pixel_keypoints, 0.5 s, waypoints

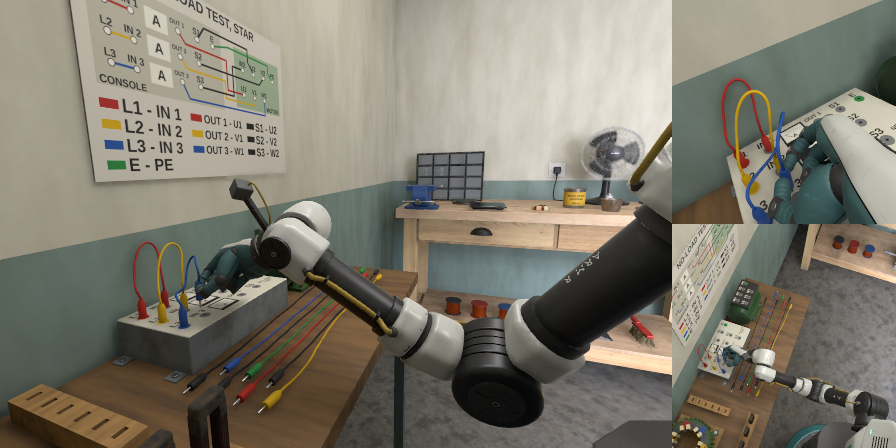R -234 115 556, -70 69 -18, -38 -15 91, 1, tips 18 36 106, 18 58 108, 7 45 63, -11 43 56, -22 42 51. Base. Camera 306, -2 -99 -17

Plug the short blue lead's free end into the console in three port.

R413531492364614506363609498t500505498i501494497m500500500r500500500l501499500 B500500500
